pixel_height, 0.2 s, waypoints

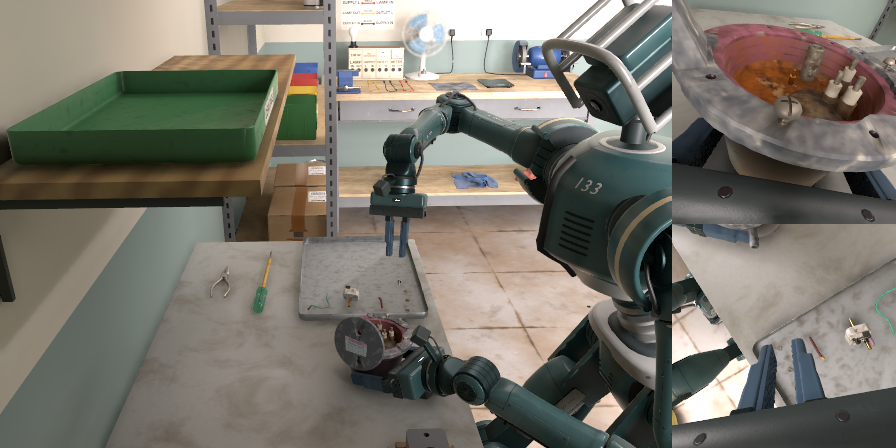R 120 549 1143, -5 96 -28, -95 3 30, 16. L 69 681 934, -74 29 61, 64 -1 77, 97. Base. Camera 703, 0 39 92, 100 1 0

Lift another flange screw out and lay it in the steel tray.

R390267164525512493500 L375363023500500499490
